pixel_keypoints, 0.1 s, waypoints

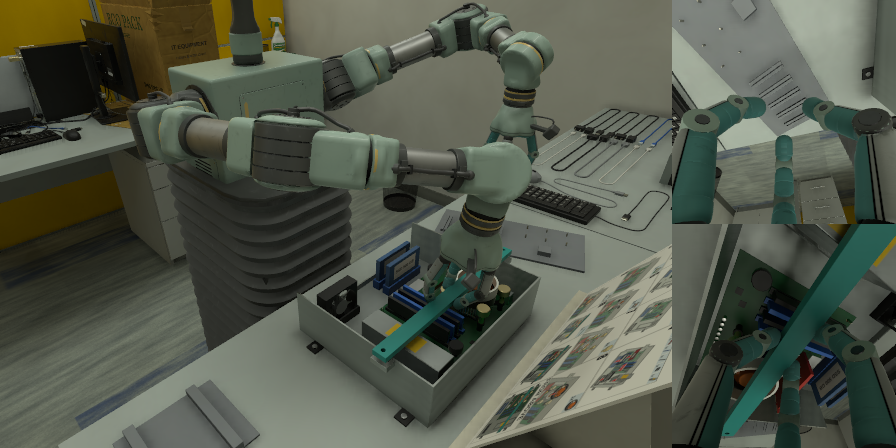R 196 120 733, -9 80 60, -69 -48 53, 37, tips 0 -12 149, 24 24 153, -24 24 153. L 373 -116 968, 2 86 51, -51 44 -74, 39, tips 0 28 147, 24 -14 147, -24 -14 146. Base. Camera 587, -2 -86 -51

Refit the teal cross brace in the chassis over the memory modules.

R633532511625624515604603504t500530481i489480496m511481496 L676341500663427502669414497t500500500i500500500m500500500 B500500499
